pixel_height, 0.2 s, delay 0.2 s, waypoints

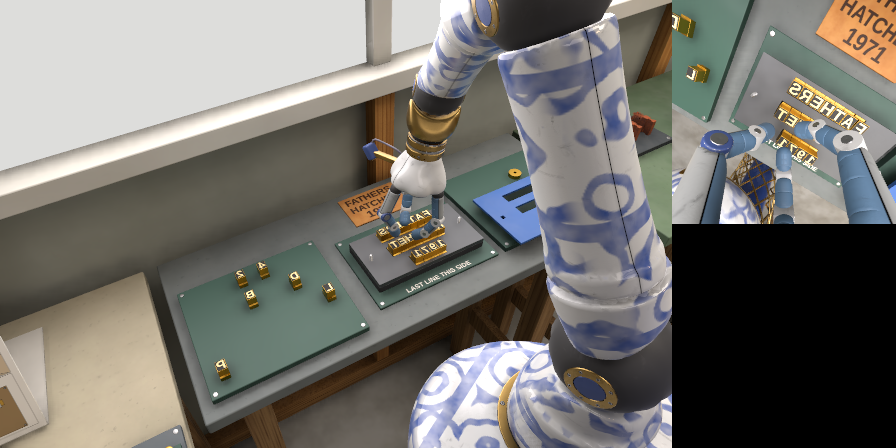R 83 590 594, -16 98 -9, 88 18 44, 25, tips 0 -20 146, 19 11 147, -18 10 146. Base. Camera 665, -4 69 72, 100 6 0

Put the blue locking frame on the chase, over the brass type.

R401223075497500509499t500500500i500500501m499500500 B500500500
